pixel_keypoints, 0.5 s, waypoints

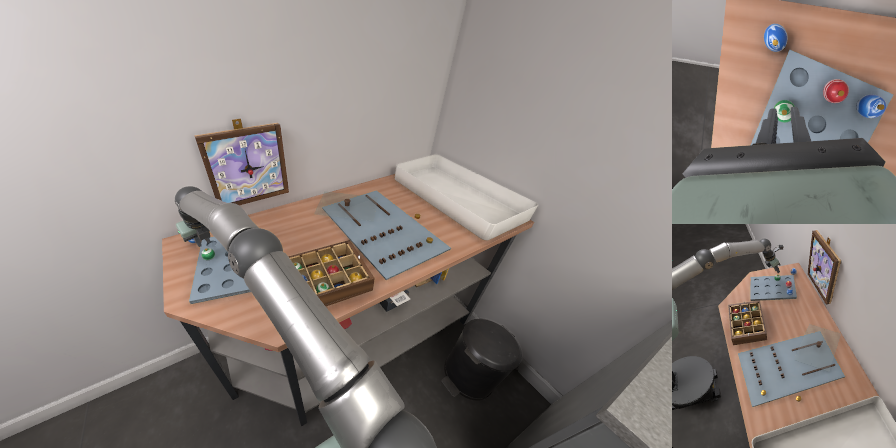R -461 59 906, -25 56 79, 74 -42 53, 19. Camera 703, 0 -78 -62

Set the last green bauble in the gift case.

R363504525363536523375528522
